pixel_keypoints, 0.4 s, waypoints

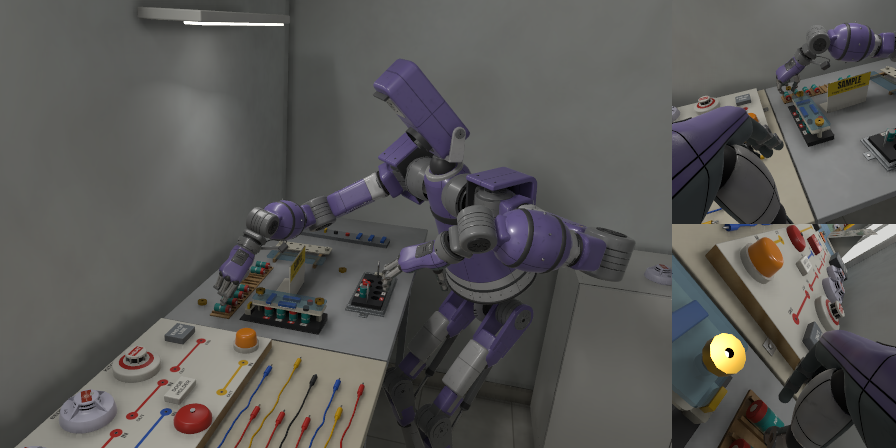R -291 196 1486, -41 82 41, -25 33 -91, 15, tips 15 26 124, 15 68 126, 6 43 74, -10 40 66. L 172 125 1191, 5 71 70, 97 13 -21, 96, tips 15 12 123, 21 -106 124, 4 -106 125, -13 -107 122. Base. Camera 1582, 5 -94 -35

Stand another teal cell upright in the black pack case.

R407571505395619507388629502t501500500i500499500m500500500r500500500 L582528500
